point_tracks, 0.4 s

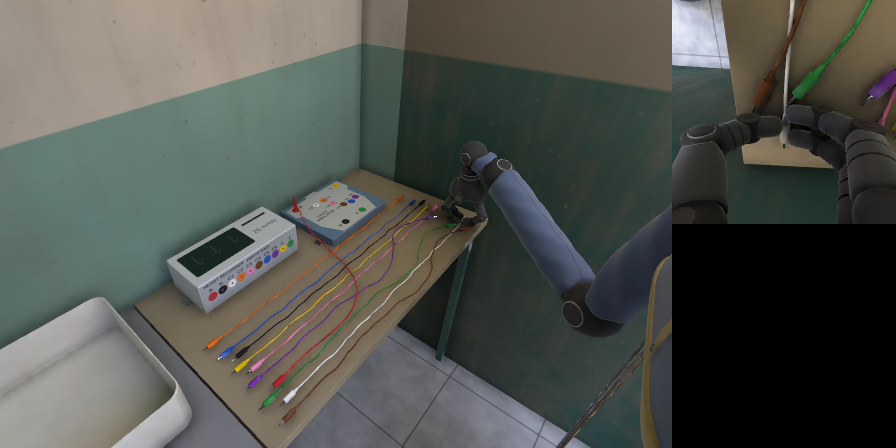R 432 -9 1279, 10 75 65, -75 -37 54, 3, tips 0 -13 158, 15 11 160, -15 15 160. Base. Camera 778, -2 -80 -60
0: (466.1, 192.2, 1.201)
1: (464.7, 221.8, 1.273)
2: (458.3, 219.2, 1.286)
3: (0.000, -0.013, 0.158)
4: (0.015, 0.011, 0.160)
5: (-0.015, 0.015, 0.160)
base: (0.000, 0.000, 0.000)

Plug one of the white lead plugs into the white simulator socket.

0: (469.5, 180.3, 1.162)
1: (466.5, 209.1, 1.244)
2: (461.0, 206.7, 1.254)
3: (0.000, -0.010, 0.157)
4: (0.015, 0.008, 0.159)
5: (-0.015, 0.012, 0.159)
